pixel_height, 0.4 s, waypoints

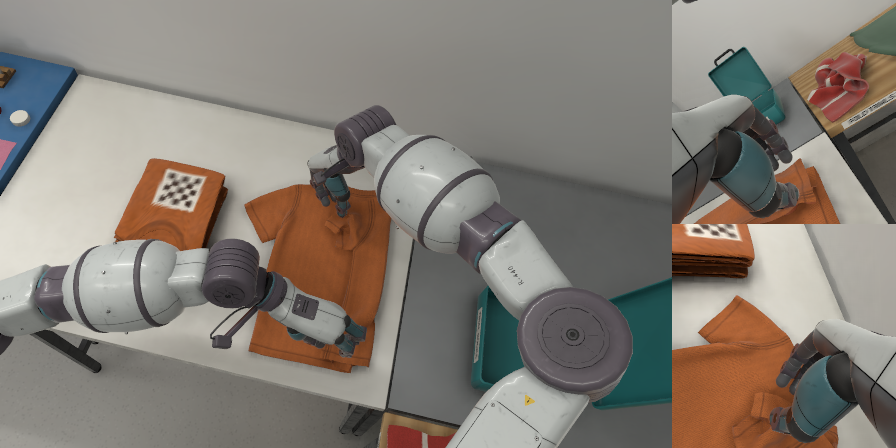R 62 909 541, 19 94 -29, -52 34 78, 28, tips 21 34 153, 30 82 154, 6 82 154. L 57 910 244, 29 96 -6, -93 29 21, 28, tips 21 -34 153, 30 -82 155, 6 -82 155. Base. Camera 986, 6 88 47, 100 -7 0

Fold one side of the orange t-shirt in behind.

R333197094505500503502t500499500i500502500m500500500 L328339092501500503502t500501500i500498500m500499500
